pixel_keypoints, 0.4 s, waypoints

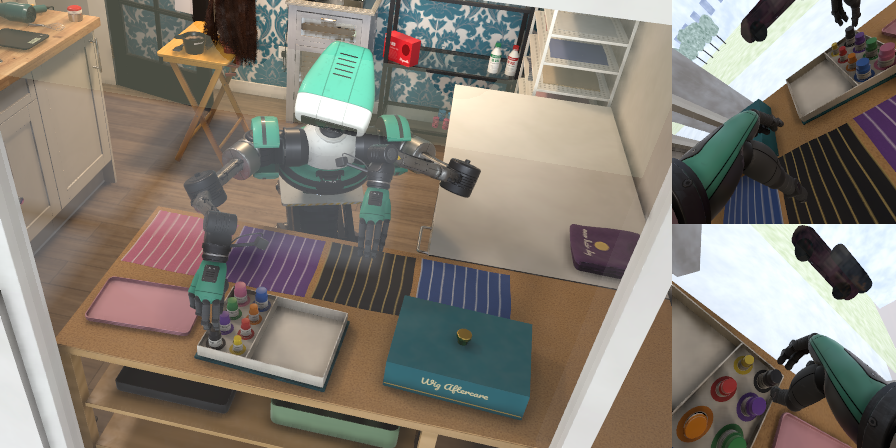R -278 217 1515, -7 81 59, -14 57 -81, 35, tips 15 22 124, 24 72 125, 6 72 125, -10 41 66, -21 40 59. L 76 39 1681, -7 80 59, 14 -58 80, 96, tips 15 12 123, 21 -106 124, 4 -106 125, -13 -107 122, -28 -104 102. Base. Camera 1993, 7 -80 -59

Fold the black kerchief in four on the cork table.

R388560503393606505386633502t500500500r500500499l500500500 L533464500 B500500500
